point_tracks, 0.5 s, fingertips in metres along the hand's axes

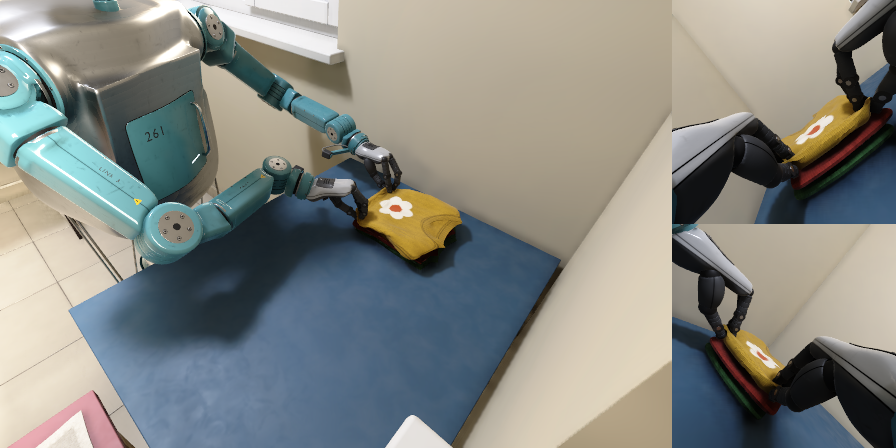R 57 -27 854, 57 66 50, 80 -31 -51, 1, tips 16 36 125, 21 52 126, 5 52 124. L 142 -98 939, 37 91 20, -64 9 76, 2, tips 15 -36 125, 22 -53 127, 2 -53 125. Base. Camera 598, 3 -76 -65
0: (330.1, 176.9, 0.795)
1: (354.5, 213.4, 0.860)
2: (361.6, 210.7, 0.849)
3 thumb: (0.016, 0.036, 0.125)
4 index: (0.021, 0.052, 0.126)
5 middle: (0.005, 0.052, 0.124)
10: (371.9, 144.6, 0.916)
11: (384.3, 187.5, 0.947)
12: (390.4, 186.1, 0.931)
13 thumb: (0.015, -0.036, 0.125)
14 index: (0.022, -0.053, 0.127)
15 middle: (0.002, -0.053, 0.125)
base: (0.000, 0.000, 0.000)

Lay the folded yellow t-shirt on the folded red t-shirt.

0: (329.9, 174.5, 0.791)
1: (347.2, 214.2, 0.867)
2: (369.1, 205.7, 0.835)
3 thumb: (0.015, 0.017, 0.124)
4 index: (0.022, 0.077, 0.125)
5 middle: (0.004, 0.076, 0.125)
10: (372.2, 142.4, 0.911)
11: (378.4, 187.0, 0.960)
12: (396.9, 182.8, 0.910)
13 thumb: (0.015, -0.015, 0.124)
14 index: (0.021, -0.079, 0.124)
15 middle: (0.005, -0.077, 0.125)
